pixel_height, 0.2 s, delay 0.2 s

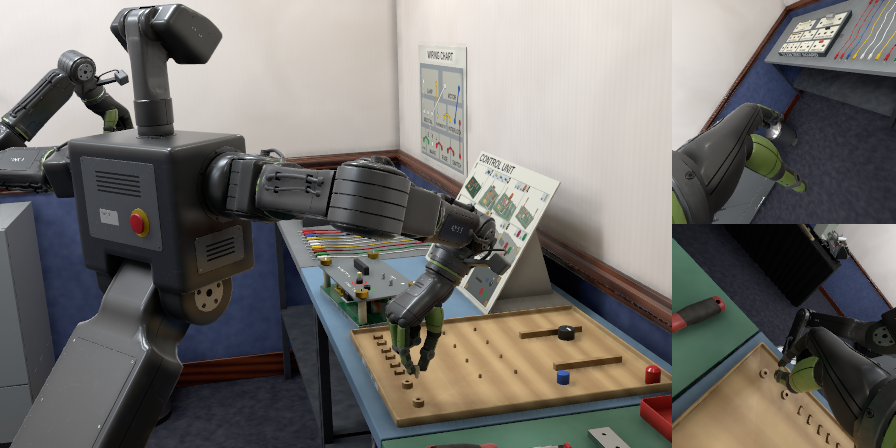R 101 507 1091, -2 100 -1, -90 -2 -43, 0, tips 15 38 124, 16 58 125, 7 44 64, -10 41 57, -21 40 52. L -535 257 1849, 0 100 0, -31 0 -95, 96, tips 15 12 123, 21 -106 124, 4 -106 125, -13 -107 122, -28 -104 102. Base. Camera 579, -1 25 97, 100 5 0

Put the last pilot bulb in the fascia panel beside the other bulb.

R403320114500503500500t501508497i501493497m500501499r500502499l500501499 L118146322500500500500 B500500500
